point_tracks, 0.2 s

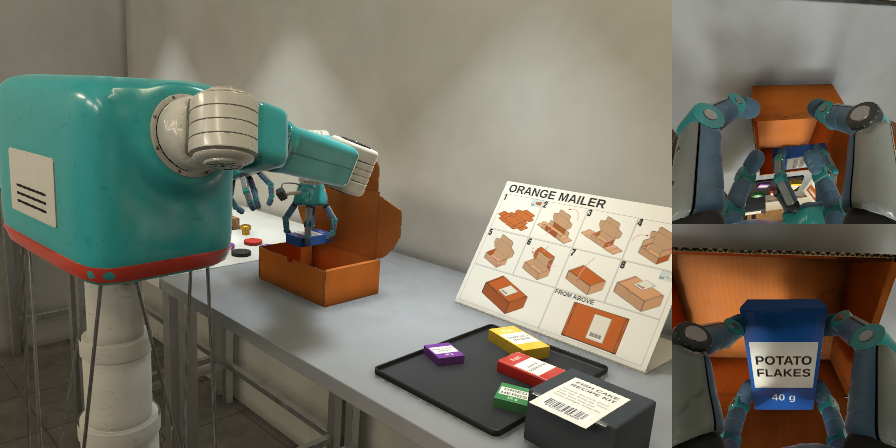R -63 27 1418, -5 98 21, 4 -21 98, 75, tips 0 -44 123, 44 0 123, 0 44 123, -44 0 123. L -202 -47 1496, 29 95 5, 4 -7 100, 56, tips 0 35 123, 35 0 123, 0 -35 123, -35 0 123. Base. Camera 448, 4 -98 -21
0: (310.3, 184.2, 1.393)
1: (306.5, 239.3, 1.372)
2: (310.1, 230.2, 1.465)
3: (0.000, -0.044, 0.123)
4: (0.044, 0.000, 0.123)
5: (0.000, 0.044, 0.123)
6: (-0.044, 0.000, 0.123)
10: (239.3, 157.9, 1.490)
11: (256.5, 203.7, 1.534)
12: (251.2, 204.8, 1.458)
13: (0.000, 0.035, 0.123)
14: (0.035, 0.000, 0.123)
15: (0.000, -0.035, 0.123)
16: (-0.035, 0.000, 0.123)
base: (0.000, 0.000, 0.000)

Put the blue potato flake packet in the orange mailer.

0: (309.5, 183.5, 1.402)
1: (305.8, 237.5, 1.389)
2: (309.4, 229.7, 1.467)
3: (0.000, -0.013, 0.113)
4: (-0.003, -0.004, 0.102)
5: (-0.002, -0.003, 0.102)
6: (0.005, -0.003, 0.100)
10: (239.3, 157.9, 1.490)
11: (256.5, 203.7, 1.534)
12: (251.1, 204.8, 1.458)
14: (0.036, 0.000, 0.123)
